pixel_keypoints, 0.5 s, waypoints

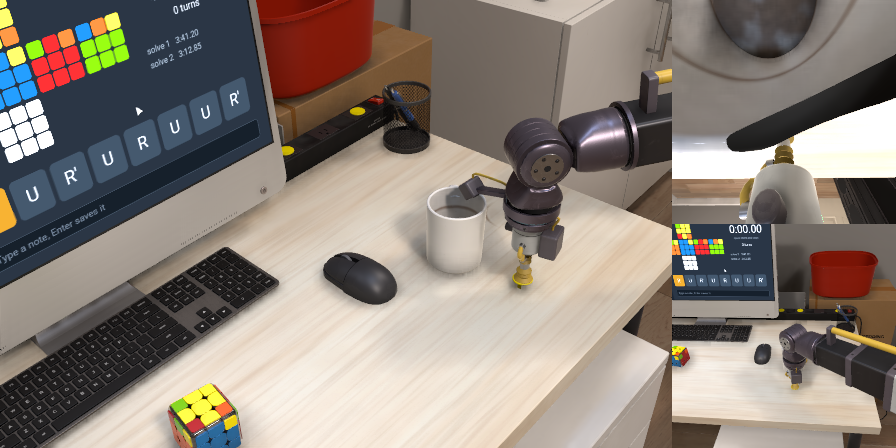R 248 73 1048, 5 81 58, 51 -52 68, 40. Camera 698, -5 -81 -59

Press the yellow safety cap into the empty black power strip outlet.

R693470501682588514687575488
